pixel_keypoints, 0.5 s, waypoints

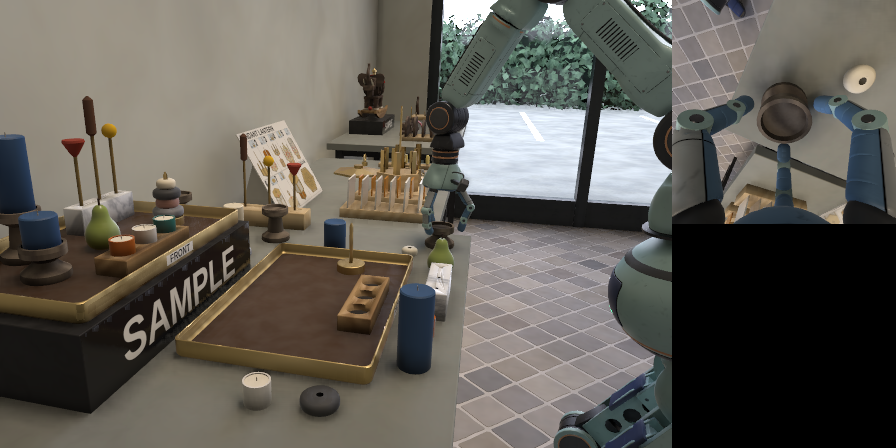R 248 1 1292, 0 96 29, -97 -7 21, 76, tips 0 -46 147, 40 23 146, -40 23 146. Base. Camera 428, 1 -96 -29

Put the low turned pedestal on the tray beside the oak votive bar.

R606429501622505502584501501t500501500i500500501m500500501
